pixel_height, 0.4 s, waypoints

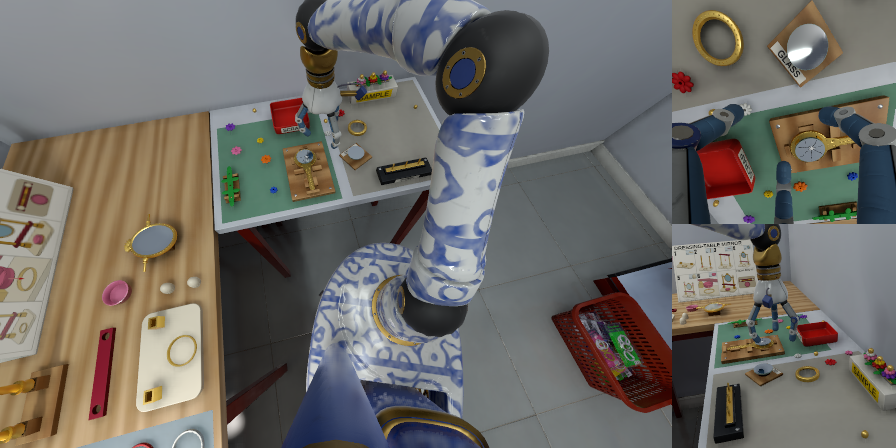R -31 504 491, 1 100 0, -49 1 -87, 84, tips 0 -55 147, 43 25 147, -40 23 146. Camera 579, 0 92 39, 100 0 0

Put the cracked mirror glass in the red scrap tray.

R305144069499526500476t500516495i489494491m509496491
